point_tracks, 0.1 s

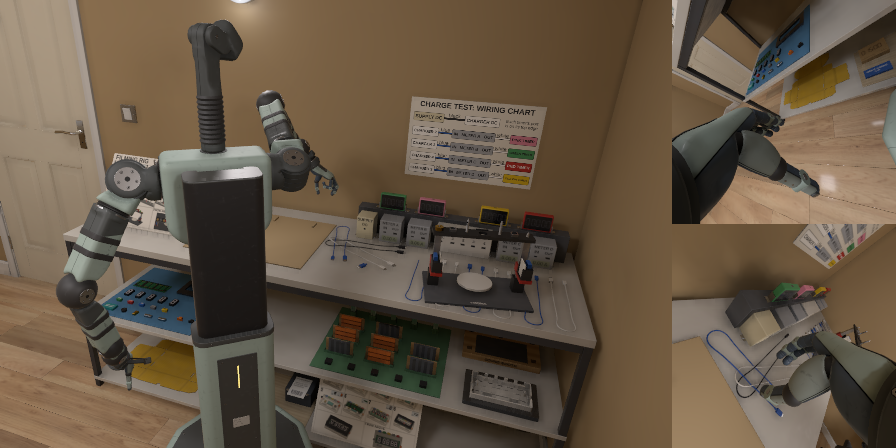R -42 -126 1873, -4 91 41, 100 5 -2, 41, tips 12 12 104, 20 66 106, 5 67 105, -9 34 55. L -667 494 1539, -2 91 42, 34 40 -85, 81, tips 13 10 103, 18 -89 104, 3 -90 105, -11 -90 102. Base. Camera 1620, 3 -92 -40
0: (325.2, 161.6, 1.823)
1: (316.5, 190.7, 1.873)
2: (332.1, 191.4, 1.872)
3: (0.012, 0.012, 0.104)
4: (0.020, 0.066, 0.106)
5: (0.005, 0.067, 0.105)
6: (-0.009, 0.034, 0.055)
10: (122.7, 345.9, 1.489)
11: (128.4, 386.4, 1.497)
12: (129.2, 365.5, 1.582)
13: (0.013, 0.010, 0.103)
14: (0.018, -0.089, 0.104)
15: (0.003, -0.090, 0.105)
16: (-0.011, -0.090, 0.102)
base: (0.000, 0.000, 0.000)

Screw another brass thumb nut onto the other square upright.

0: (315.1, 164.1, 1.846)
1: (306.8, 193.5, 1.887)
2: (322.0, 192.7, 1.902)
3: (0.012, 0.013, 0.104)
10: (122.7, 345.9, 1.489)
11: (128.3, 386.4, 1.496)
12: (129.1, 365.5, 1.582)
